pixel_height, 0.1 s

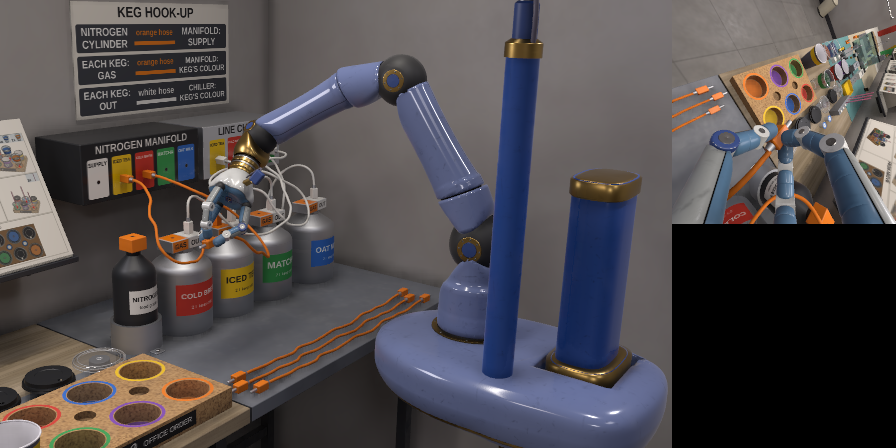R -230 427 1490, -32 66 -68, -94 -33 13, 7, tips 0 -17 146, 4 3 141, -10 8 146. Base. Camera 702, 1 26 97, 100 -2 0

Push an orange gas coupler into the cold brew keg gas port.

R195217304512503511493t499515492i496499498m511484491 B500500500
